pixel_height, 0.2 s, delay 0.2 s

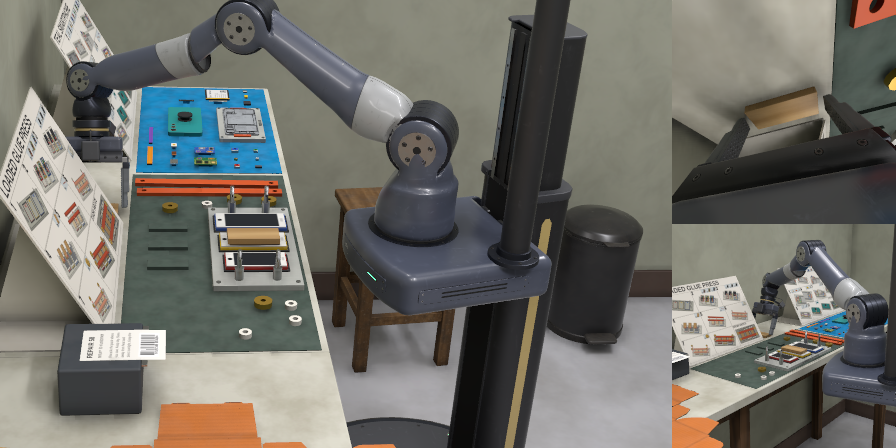R -395 879 1829, 6 93 -37, 99 -1 14, 104. Base. Camera 900, 3 44 90, 100 -7 0

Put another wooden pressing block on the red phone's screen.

R092204015 B500500500
